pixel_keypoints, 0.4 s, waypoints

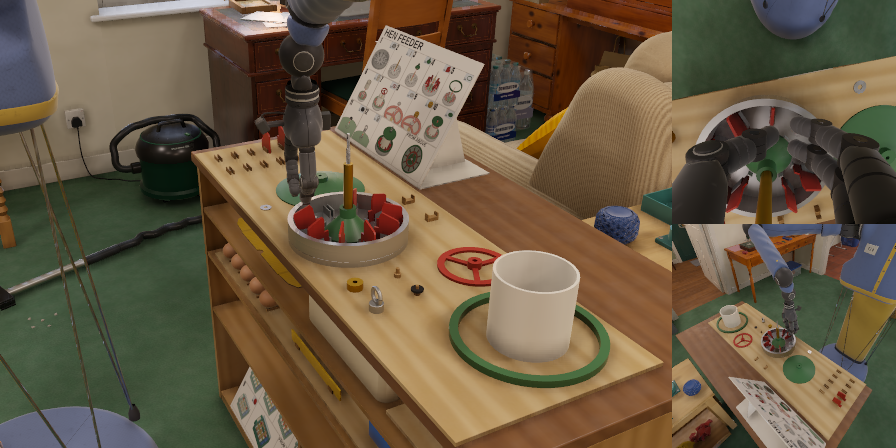R -60 -65 1435, -1 85 53, -21 -52 83, 10, tips 0 -17 176, 15 16 177, -15 15 178. Base. Camera 706, -1 -89 -46

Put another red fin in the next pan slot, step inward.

R454319578460407574449398571t500499501i500501500m500501500 B500500500
